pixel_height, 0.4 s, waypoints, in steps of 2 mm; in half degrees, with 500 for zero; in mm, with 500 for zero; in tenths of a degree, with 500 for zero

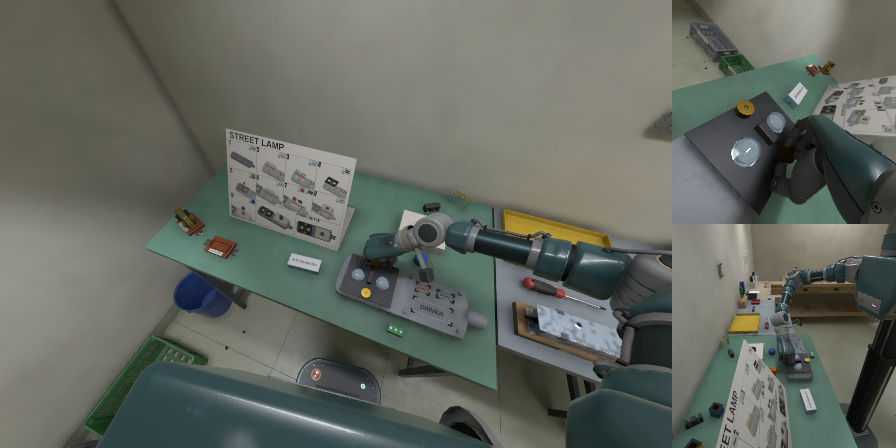R 113 618 282, -1 100 4, -100 -1 10, 12, tips 18 28 107, 19 64 108, 7 45 69, -10 42 62, -21 41 56. Base. Camera 1510, 0 82 57, 100 0 0

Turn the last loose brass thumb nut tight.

R373263447502501500498t484502500i511499500m500500499r500500500l500500500 B500500500
